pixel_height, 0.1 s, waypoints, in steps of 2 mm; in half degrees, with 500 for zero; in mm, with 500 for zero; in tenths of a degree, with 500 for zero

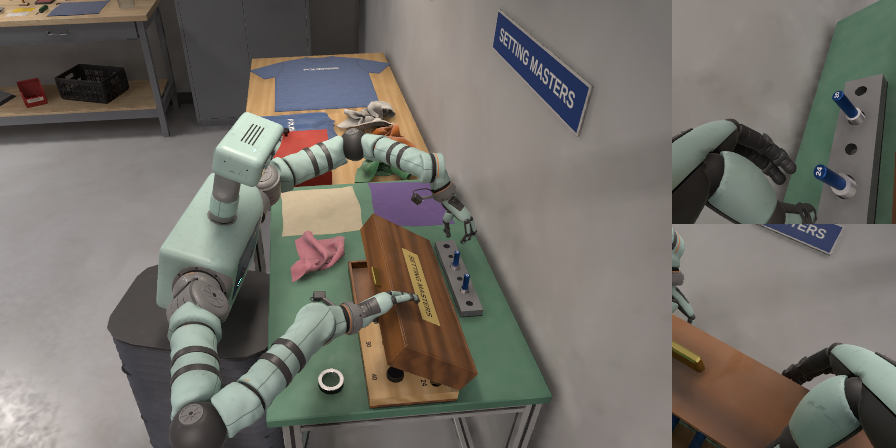R 111 834 804, 52 72 47, 78 -62 8, 81, tips 13 -12 103, 17 86 105, 3 90 105. L 305 887 1116, 0 100 0, -84 0 54, 29, tips 13 -18 105, 18 -60 105, 3 -60 105. Base. Camera 1847, -1 60 80, 100 2 0

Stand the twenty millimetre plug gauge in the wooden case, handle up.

R394308507t500504501i500503498 L460248479500506500501t500500500m501499500 B500500500
